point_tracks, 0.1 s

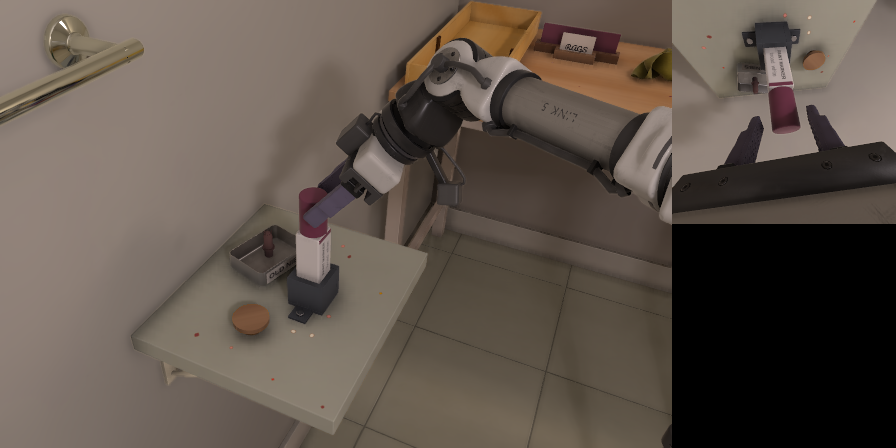R -16 -28 717, -65 51 57, -23 58 -78, 56. Camera 571, 2 -80 -60
0: (392.0, 140.8, 0.649)
1: (329.4, 182.7, 0.747)
2: (314.0, 217.5, 0.687)

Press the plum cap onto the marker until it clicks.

0: (416.8, 115.3, 0.624)
1: (348.7, 162.2, 0.722)
2: (334.5, 196.4, 0.662)
